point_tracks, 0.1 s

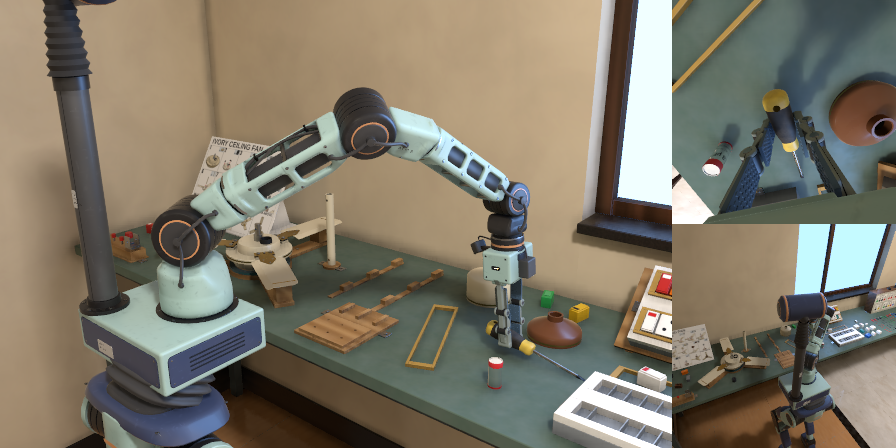R 352 219 1340, 10 96 26, 67 -25 69, 31. Base. Camera 689, -3 -95 -31
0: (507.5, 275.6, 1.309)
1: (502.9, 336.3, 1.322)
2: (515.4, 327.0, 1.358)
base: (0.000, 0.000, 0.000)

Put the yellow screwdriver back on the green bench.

0: (510.9, 280.4, 1.306)
1: (502.6, 339.7, 1.327)
2: (514.3, 330.9, 1.360)
